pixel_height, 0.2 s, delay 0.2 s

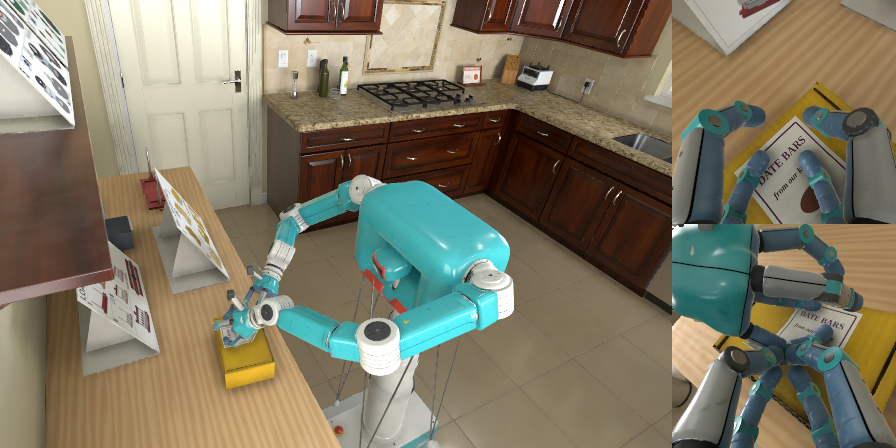R -155 926 887, -28 47 -84, -18 83 53, 10, tips 0 -10 123, 11 0 123, 0 14 123, -11 0 123. L -224 939 851, -68 68 28, -17 -51 84, 43, tips 0 29 123, 29 0 123, 0 -27 122, -27 0 123. Base. Camera 1029, 5 55 83, 100 -9 0

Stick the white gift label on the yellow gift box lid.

R252316102500500500502t500497500i501500500m500499498r498500500 L226329086500500500505t500500500i501500501m500496501r492500501 B500500500
